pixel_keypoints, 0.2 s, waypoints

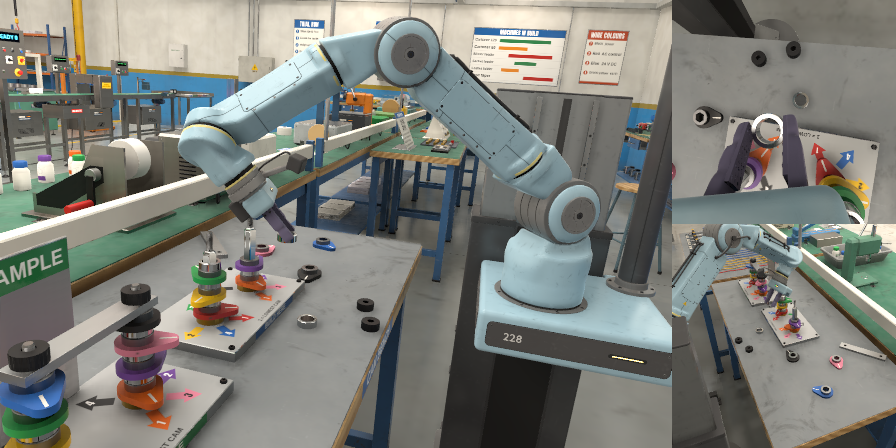R -83 16 838, 59 77 25, 4 28 -96, 32. Camera 404, 6 -96 -27

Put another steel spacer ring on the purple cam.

R387398507430475525435484540
